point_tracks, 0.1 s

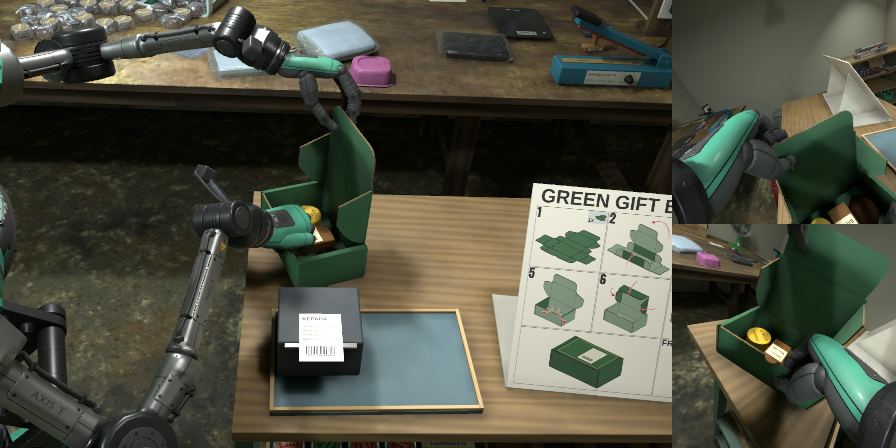R -83 37 1163, -3 51 86, 85 -44 29, 0, tips 16 38 123, 17 49 124, 7 45 63, -10 43 56, -22 42 50. L 9 -171 1148, 37 87 34, -92 38 2, 15, tips 15 -32 125, 21 -63 126, 4 -61 126, -13 -61 122, -27 -63 109. Base. Camera 1639, 6 -77 -64
0: (283.0, 207.0, 1.060)
1: (280.5, 247.7, 1.160)
2: (290.8, 242.3, 1.166)
3: (0.016, 0.038, 0.123)
4: (0.017, 0.049, 0.124)
5: (0.007, 0.045, 0.063)
6: (-0.010, 0.043, 0.056)
7: (-0.022, 0.042, 0.050)
10: (312.8, 51.1, 1.107)
11: (330.3, 124.1, 1.148)
12: (350.0, 115.8, 1.147)
13: (0.015, -0.032, 0.125)
14: (0.021, -0.063, 0.126)
15: (0.004, -0.061, 0.126)
16: (-0.013, -0.061, 0.122)
17: (-0.027, -0.063, 0.109)
base: (0.000, 0.000, 0.000)

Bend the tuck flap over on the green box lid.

0: (284.0, 211.5, 1.068)
1: (281.0, 252.1, 1.167)
2: (291.3, 246.8, 1.173)
3: (0.016, 0.068, 0.109)
4: (0.023, 0.023, 0.107)
6: (-0.010, 0.043, 0.055)
10: (314.7, 54.0, 1.106)
11: (335.0, 125.7, 1.146)
12: (349.2, 119.8, 1.146)
13: (0.015, -0.037, 0.125)
14: (0.021, -0.057, 0.126)
15: (0.004, -0.055, 0.126)
16: (-0.013, -0.056, 0.122)
17: (-0.027, -0.059, 0.109)
